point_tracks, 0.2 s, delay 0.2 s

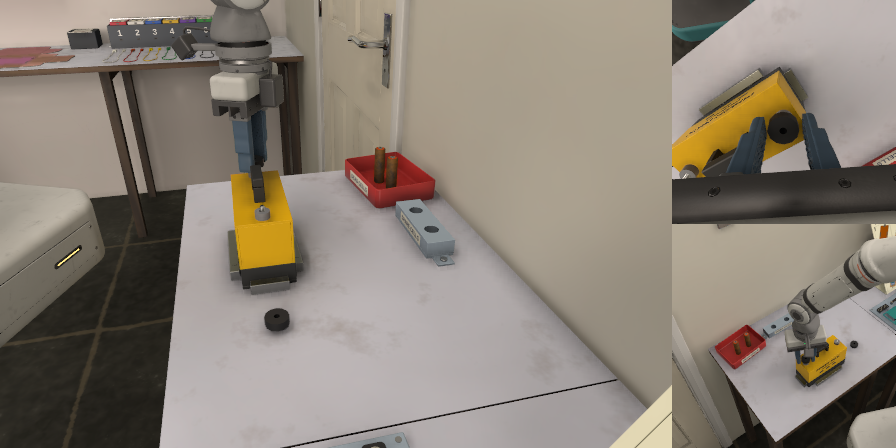R -116 -92 671, 0 88 48, 26 -46 85, 33. Base. Camera 1182, -1 -87 -49
0: (244.4, 68.3, 0.614)
1: (244.3, 163.8, 0.649)
2: (259.6, 150.7, 0.694)
base: (0.000, 0.000, 0.000)

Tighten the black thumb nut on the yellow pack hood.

0: (244.1, 67.8, 0.613)
1: (251.4, 159.3, 0.662)
2: (253.4, 154.0, 0.680)
